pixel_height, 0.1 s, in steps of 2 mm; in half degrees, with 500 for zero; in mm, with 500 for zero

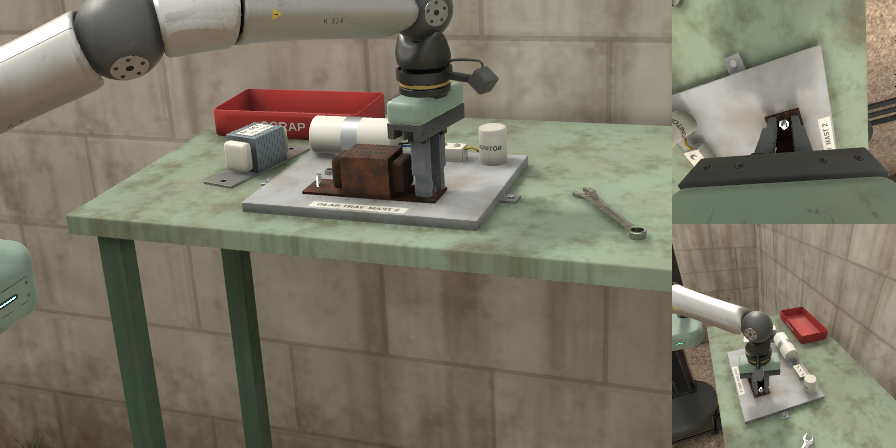R 83 477 1328, 0 100 0, -57 0 -82, 20. Camera 1388, -3 37 93, 100 8 0

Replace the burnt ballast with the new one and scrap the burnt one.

R429182456500557500500
